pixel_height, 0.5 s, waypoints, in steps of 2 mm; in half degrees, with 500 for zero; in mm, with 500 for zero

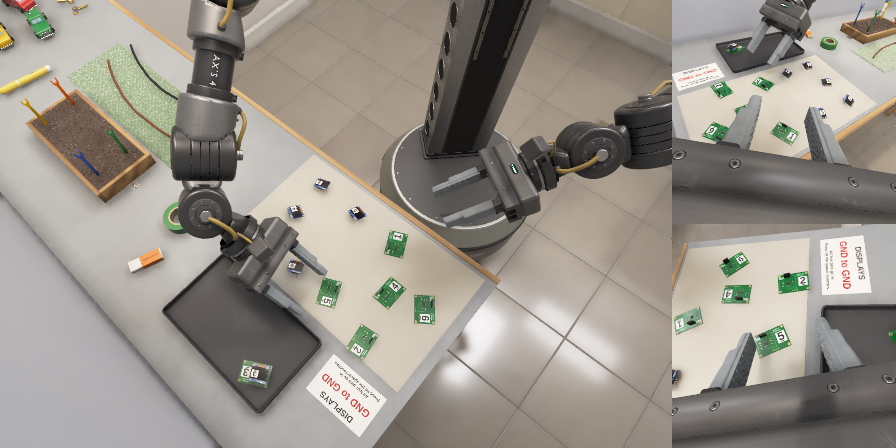R -75 668 220, 65 67 -36, -48 -1 -88, 65. L 146 587 325, -90 38 -20, -17 11 98, 48. Camera 1556, -4 89 45, 100 4 0

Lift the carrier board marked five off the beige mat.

R322283432500475498500
